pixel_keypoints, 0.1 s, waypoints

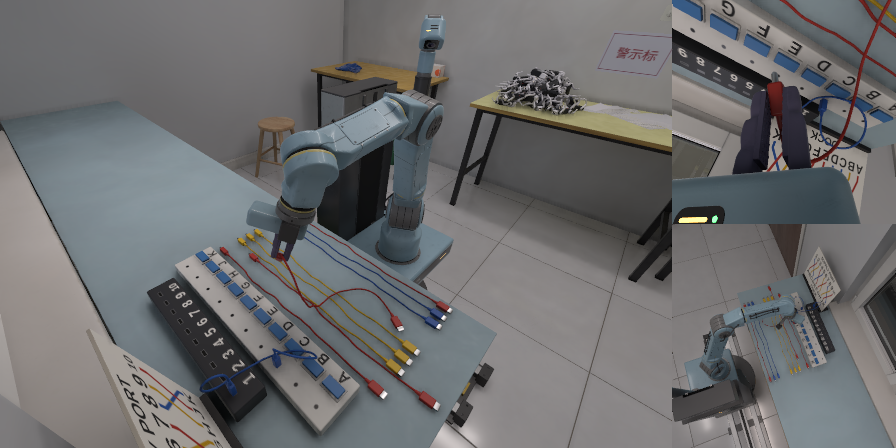R -100 56 585, -30 80 52, 95 29 10, 11. Base. Camera 555, 2 -80 -60

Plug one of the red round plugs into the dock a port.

R496503408469589392479596382 B500500500
